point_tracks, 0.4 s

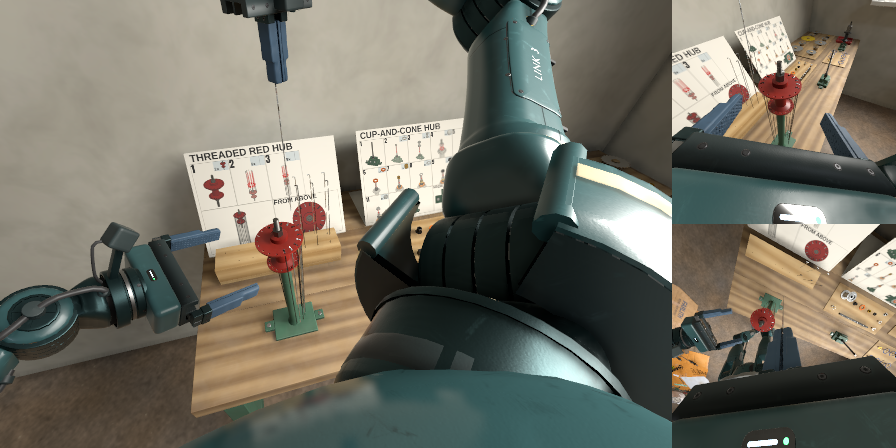R -85 -219 418, -2 72 70, 61 -54 58, 1. L -163 58 443, 67 -20 71, 63 66 -40, 110. Base. Head -55 43. Camera 659, 0 -73 -68
0: (263.7, -40.6, 0.335)
1: (270.7, 73.3, 0.412)
2: (281.4, 69.7, 0.425)
10: (138.2, 289.9, 0.358)
11: (250.4, 293.3, 0.417)
12: (209.4, 232.5, 0.470)
base: (0.000, 0.000, 0.000)
head: (-0.965, 0.750)

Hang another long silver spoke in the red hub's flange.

0: (247.1, -118.0, 0.230)
1: (260.4, 52.6, 0.312)
2: (279.0, 51.0, 0.317)
10: (138.3, 290.0, 0.358)
11: (250.4, 293.4, 0.417)
12: (209.3, 232.6, 0.470)
head: (-0.964, 0.750)
